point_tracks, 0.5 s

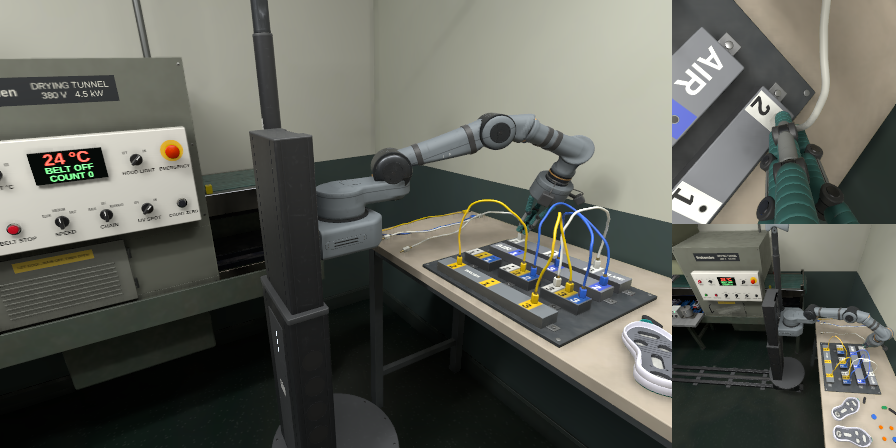R 612 16 1207, -14 72 68, -42 -66 62, 8. Base. Camera 1385, -5 -94 -34
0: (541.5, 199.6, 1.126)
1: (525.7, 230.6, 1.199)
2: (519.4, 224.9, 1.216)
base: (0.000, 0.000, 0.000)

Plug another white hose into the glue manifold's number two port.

0: (541.0, 206.1, 1.132)
1: (524.6, 235.9, 1.207)
2: (520.0, 231.7, 1.220)
